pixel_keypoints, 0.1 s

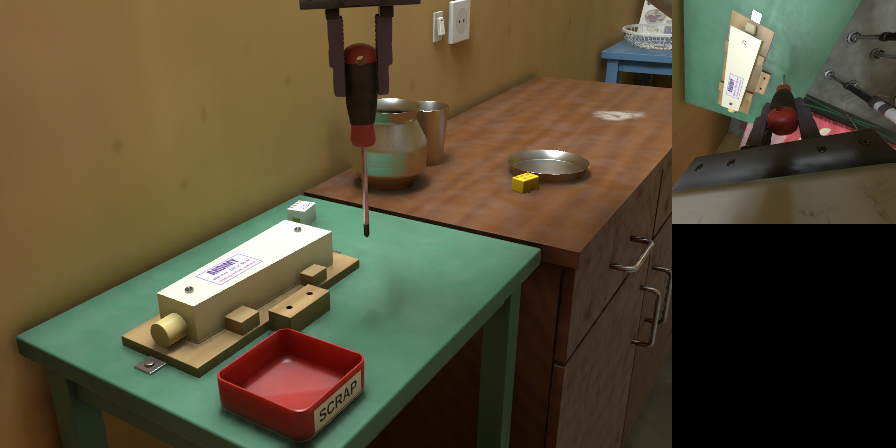R 25 -139 710, 4 92 38, 100 -5 2, 31. Base. Camera 1179, -3 -92 -39

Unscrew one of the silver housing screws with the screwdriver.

R489116547476277557512279532 B500500500
